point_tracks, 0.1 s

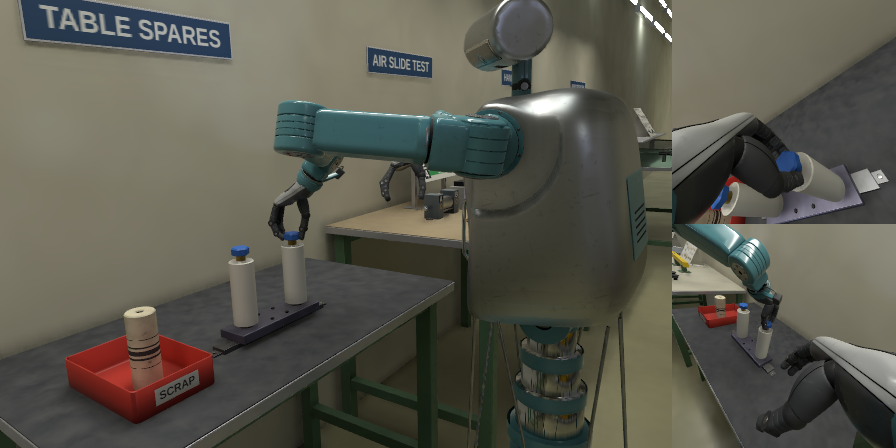R 177 -76 1317, -5 97 -23, -97 1 24, 72, tips 15 3 124, 21 90 126, 4 90 125. L -109 26 1262, 4 98 19, 94 3 -35, 29, tips 17 -25 124, 16 -69 126, 3 -68 125. Camera 472, -5 -98 -19
0: (404.0, 150.4, 1.345)
1: (421.1, 193.4, 1.305)
2: (385.4, 194.1, 1.328)
3: (0.015, 0.003, 0.124)
4: (0.021, 0.090, 0.126)
5: (0.004, 0.090, 0.125)
10: (288.5, 185.3, 1.240)
11: (300.3, 233.7, 1.253)
12: (282.4, 233.0, 1.271)
13: (0.017, -0.025, 0.124)
14: (0.016, -0.069, 0.126)
15: (0.003, -0.068, 0.125)

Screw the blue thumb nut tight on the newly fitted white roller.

0: (404.1, 150.3, 1.344)
1: (421.2, 193.3, 1.305)
2: (385.5, 194.0, 1.327)
4: (0.021, 0.091, 0.126)
10: (288.4, 184.9, 1.239)
11: (295.8, 233.8, 1.249)
12: (287.3, 232.1, 1.274)
13: (0.019, -0.064, 0.107)
14: (0.020, -0.040, 0.114)
15: (0.004, -0.055, 0.120)
